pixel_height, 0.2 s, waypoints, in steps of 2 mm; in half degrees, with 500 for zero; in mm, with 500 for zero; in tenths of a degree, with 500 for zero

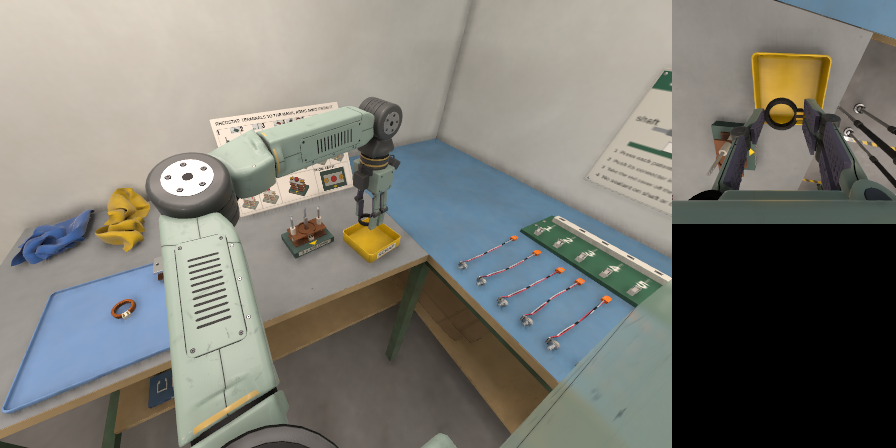R 83 415 518, -1 100 0, 63 0 -78, 49. Base. Camera 1319, 0 65 76, 100 0 0

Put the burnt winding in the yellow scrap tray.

R371223436500499499491 B500500500
